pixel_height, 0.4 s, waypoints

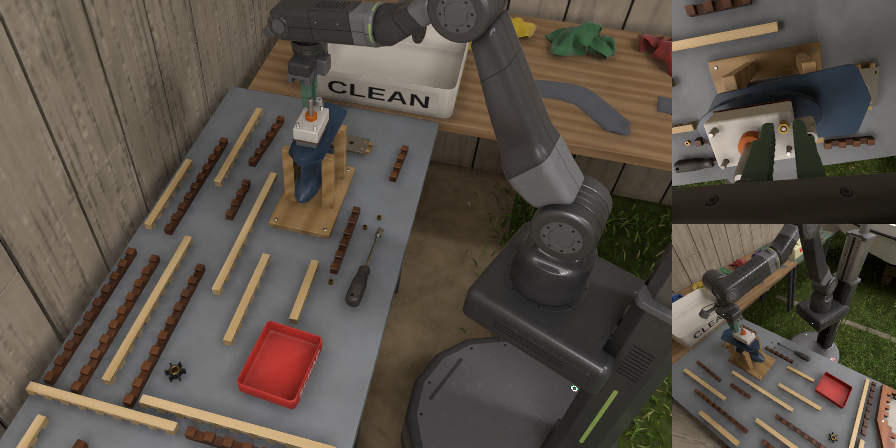R -55 842 1129, 0 100 0, 35 0 94, 16. Base. Camera 1115, 0 74 67, 100 0 0

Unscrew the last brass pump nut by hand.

R309097273500607500500
